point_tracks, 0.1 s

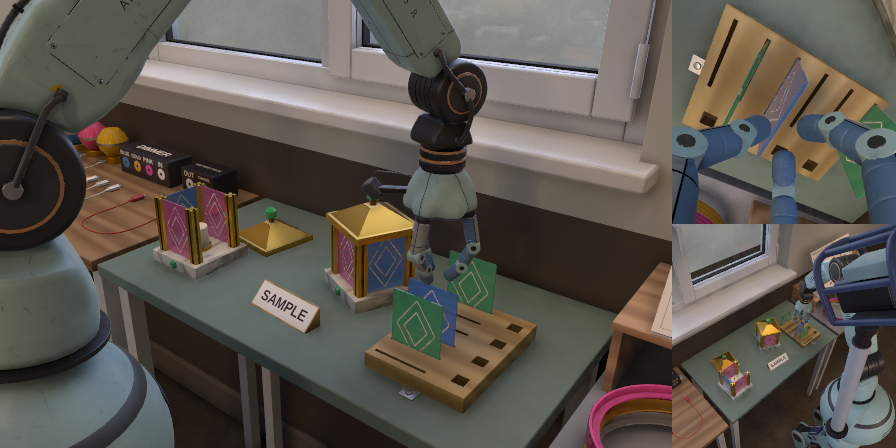R 138 63 879, 1 91 41, 64 -32 70, 22, tips 0 -19 146, 17 10 147, -16 9 147. Base. Camera 547, -1 -91 -41
0: (439.6, 187.1, 0.830)
1: (426.2, 273.9, 0.864)
2: (442.5, 262.8, 0.893)
3: (0.000, -0.019, 0.146)
4: (0.017, 0.010, 0.147)
5: (-0.016, 0.009, 0.147)
base: (0.000, 0.000, 0.000)

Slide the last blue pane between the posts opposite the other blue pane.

0: (439.3, 191.7, 0.833)
1: (426.0, 278.2, 0.867)
2: (442.2, 266.9, 0.896)
4: (0.016, 0.010, 0.147)
